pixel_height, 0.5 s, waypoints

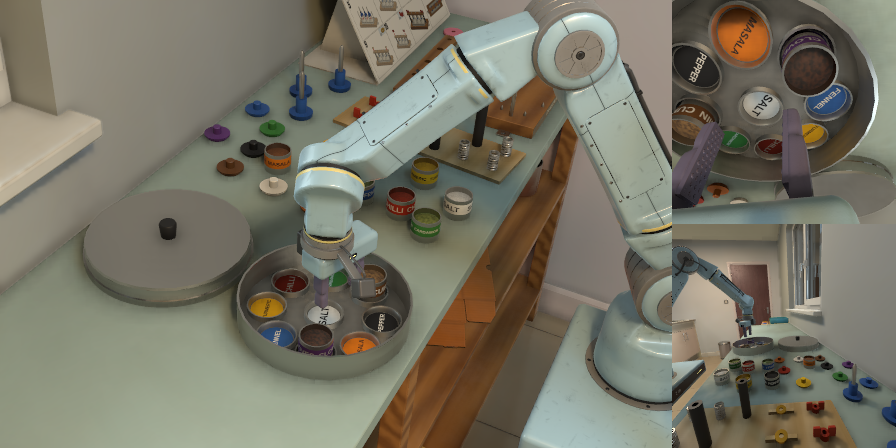R 27 830 958, 0 100 1, -73 1 -69, 52. Camera 920, 3 59 80, 100 -5 0

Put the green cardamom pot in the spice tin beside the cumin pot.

R390229090499474500505
